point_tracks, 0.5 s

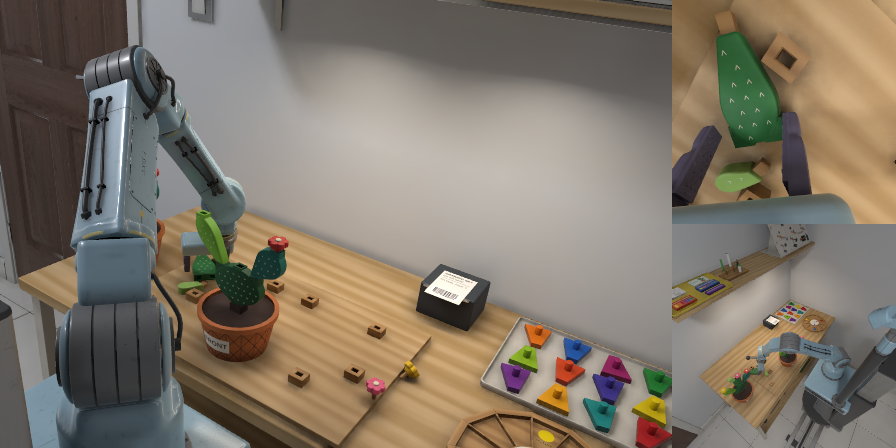R -259 88 1264, -20 70 69, 95 -3 31, 59. Camera 1439, 10 -90 -42
0: (220.1, 225.2, 1.181)
1: (198.2, 264.2, 1.251)
2: (234.8, 262.3, 1.276)

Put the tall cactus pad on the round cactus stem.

0: (218.5, 230.6, 1.191)
1: (196.9, 269.0, 1.262)
2: (233.3, 267.0, 1.286)
